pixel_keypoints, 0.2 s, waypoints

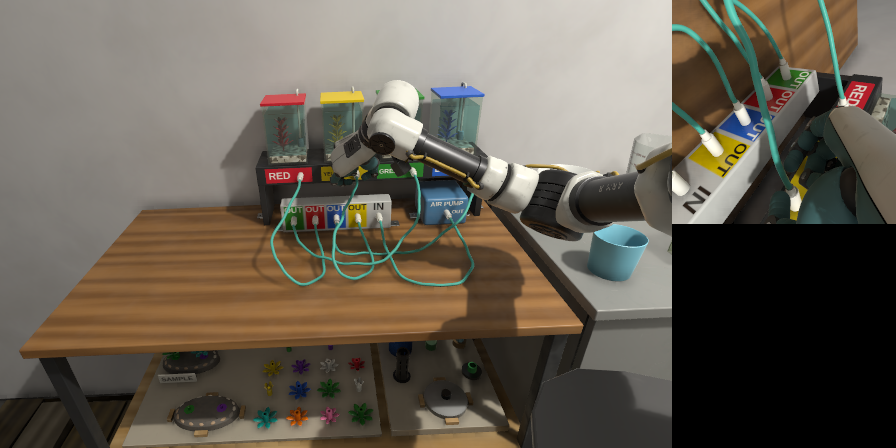R 47 -94 892, 21 34 92, -95 27 12, 9, tips 17 30 107, 18 64 108, 6 43 74, -10 40 66, -22 39 59. Base. Camera 466, -4 -88 -48

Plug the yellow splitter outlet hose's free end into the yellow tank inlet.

R510393487531429488510438490t499489501i499511500m500500500r500500500l500500499 B500500500
